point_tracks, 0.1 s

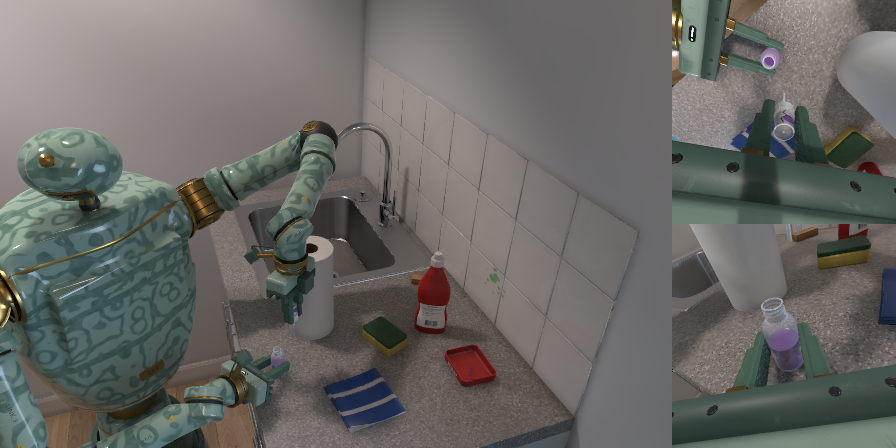R -129 309 1191, 59 -18 78, 79 31 -53, 30. L -91 190 1132, -1 86 51, 50 -44 75, 21. Base. Camera 909, 0 -86 -51
0: (237.2, 384.3, 1.096)
1: (268.9, 357.1, 1.204)
2: (285.2, 367.1, 1.177)
10: (290.0, 266.2, 1.071)
11: (297.2, 307.4, 1.147)
12: (286.5, 318.2, 1.117)
base: (0.000, 0.000, 0.000)

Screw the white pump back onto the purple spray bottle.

0: (237.2, 384.4, 1.096)
1: (273.7, 360.2, 1.196)
2: (280.3, 364.3, 1.185)
10: (274.0, 273.8, 1.062)
11: (278.6, 317.2, 1.131)
12: (273.7, 323.1, 1.115)
